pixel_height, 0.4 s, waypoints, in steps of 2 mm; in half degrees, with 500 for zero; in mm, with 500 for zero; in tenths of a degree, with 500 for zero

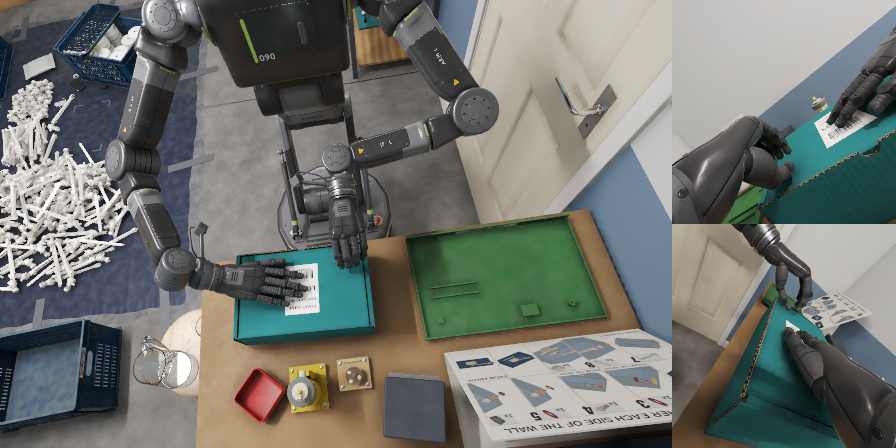R -263 875 252, 26 96 -2, 96 -26 -5, 31, tips 55 104 74, 26 144 96, -4 155 99, -19 146 96, -40 121 88. L -76 816 289, 5 78 -62, -6 62 78, 10, tips 16 -37 123, 21 -62 126, 3 -62 125, -12 -63 122, -28 -65 109. Base. Camera 1776, -10 90 42, 99 11 0

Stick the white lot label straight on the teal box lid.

R274273445502498506484i503497503m509486513r503496504l500502497 L343259478500500500515t500515503i500500500m500500500r500500500l500500500 B500500500
